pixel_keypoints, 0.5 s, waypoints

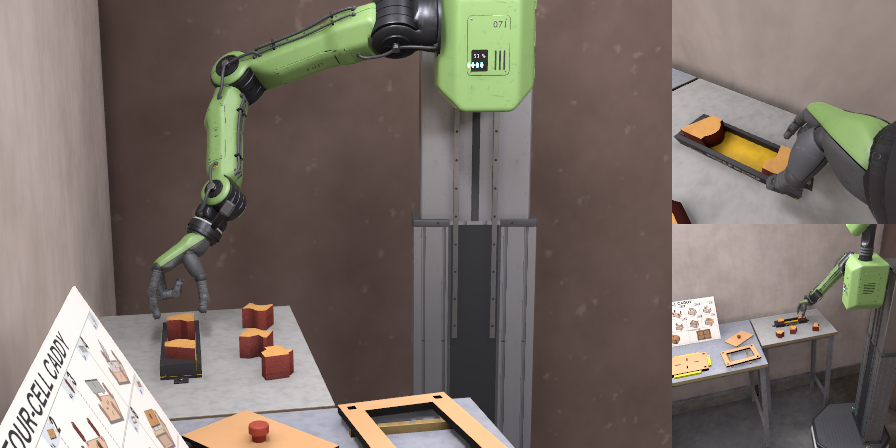R -279 151 1527, 15 97 -18, -97 11 -21, 44, tips 15 7 124, 15 87 126, 6 43 74, -10 40 66. Base. Camera 474, -1 -98 -17

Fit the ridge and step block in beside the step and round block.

R316498433366579451334603430t500500500i500500500m500500500r500500500 B500500500
